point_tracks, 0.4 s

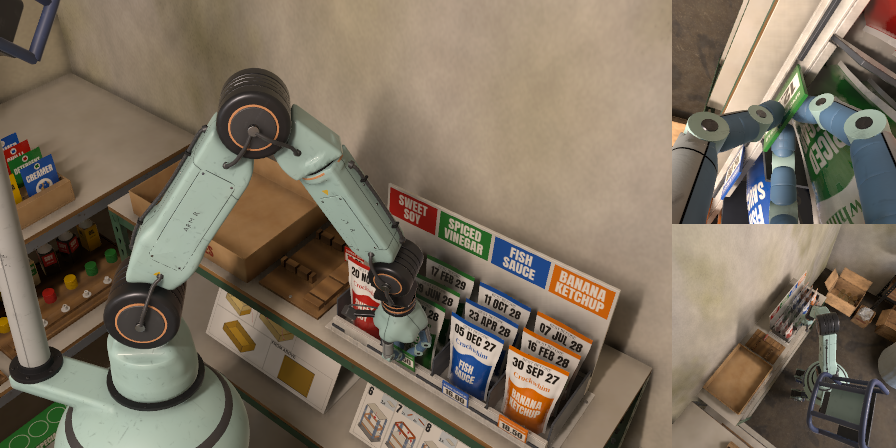R 125 237 1388, 11 67 74, 62 -62 47, 7, tips 0 -8 146, 12 6 147, -12 6 147. Base. Camera 1146, -1 -77 -64
0: (398.8, 312.8, 1.300)
1: (397.6, 355.2, 1.382)
2: (406.1, 344.9, 1.394)
3: (0.000, -0.008, 0.146)
4: (0.012, 0.006, 0.147)
5: (-0.012, 0.006, 0.147)
base: (0.000, 0.000, 0.000)

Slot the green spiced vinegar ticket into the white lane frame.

0: (400.2, 311.8, 1.307)
1: (399.7, 353.9, 1.389)
2: (406.0, 346.5, 1.399)
3: (0.000, 0.001, 0.141)
4: (0.009, 0.000, 0.144)
5: (-0.009, 0.000, 0.144)
